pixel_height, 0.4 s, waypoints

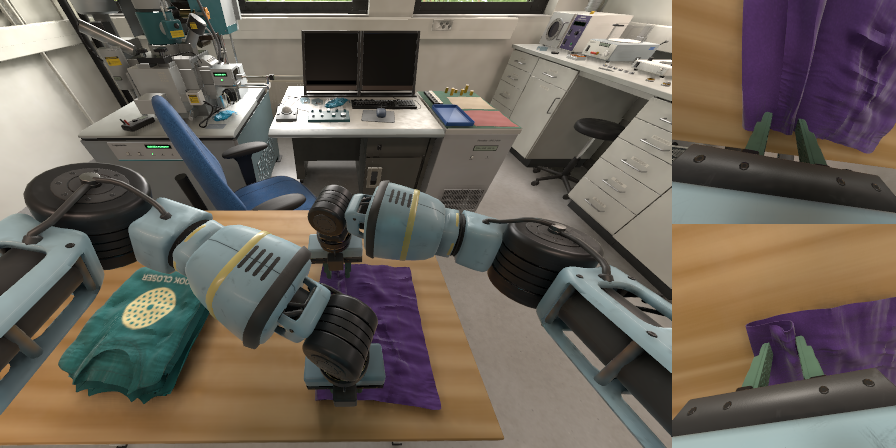R 6 493 329, 6 100 3, 100 -6 0, 34. L 18 494 98, 6 100 -4, 100 -6 1, 34. Base. Head 0 45. Camera 516, 0 70 71, 100 0 0

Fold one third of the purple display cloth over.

R375272021500500500500 L389384021500500500500 B500500500
